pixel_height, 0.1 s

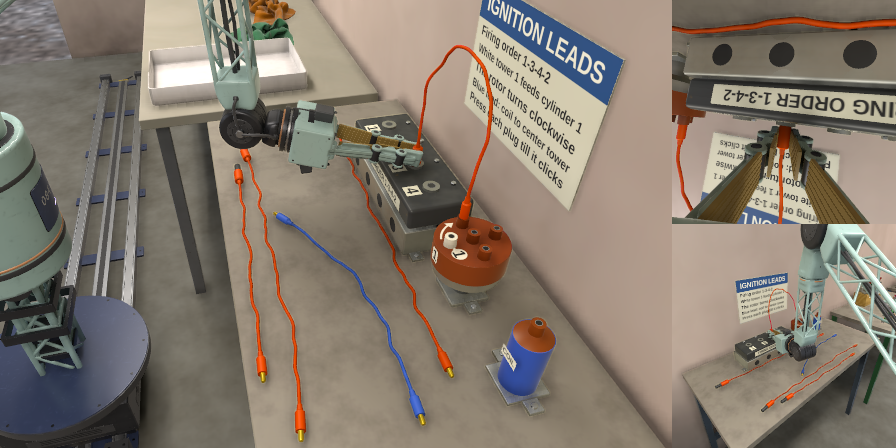R 151 576 917, 98 21 -1, 1 0 100, 19. Camera 712, 0 64 77, 100 0 0

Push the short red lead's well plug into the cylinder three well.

R408152138500500501512
